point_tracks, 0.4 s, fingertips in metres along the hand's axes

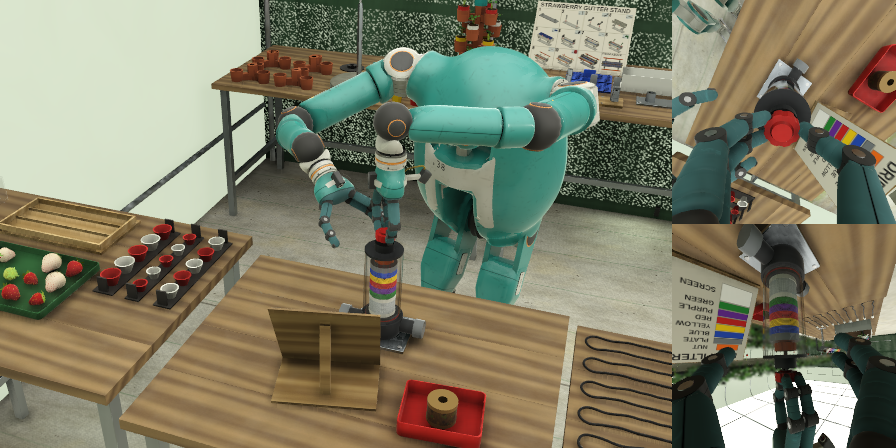R 49 18 1551, 48 80 -36, 83 -26 50, 109, tips 0 -64 146, 12 63 146, -12 62 146. L 101 16 1464, -1 87 49, 19 48 -85, 29, tips 0 23 145, 12 -22 146, -12 -24 146. Base. Camera 975, 1 -87 -49
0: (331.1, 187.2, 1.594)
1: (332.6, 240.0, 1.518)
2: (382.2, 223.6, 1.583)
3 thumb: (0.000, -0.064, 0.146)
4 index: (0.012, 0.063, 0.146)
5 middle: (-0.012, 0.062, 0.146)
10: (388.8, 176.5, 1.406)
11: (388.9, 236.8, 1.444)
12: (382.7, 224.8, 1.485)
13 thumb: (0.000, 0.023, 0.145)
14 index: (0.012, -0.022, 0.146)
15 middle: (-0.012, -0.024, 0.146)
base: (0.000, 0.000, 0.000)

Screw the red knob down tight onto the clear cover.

0: (319.6, 163.0, 1.608)
1: (320.8, 214.1, 1.532)
2: (370.4, 198.7, 1.597)
3 thumb: (0.000, -0.063, 0.146)
10: (387.9, 176.9, 1.406)
11: (380.0, 234.3, 1.453)
12: (390.9, 228.4, 1.475)
13 thumb: (0.000, 0.000, 0.136)
14 index: (0.012, -0.005, 0.141)
15 middle: (-0.012, -0.006, 0.140)
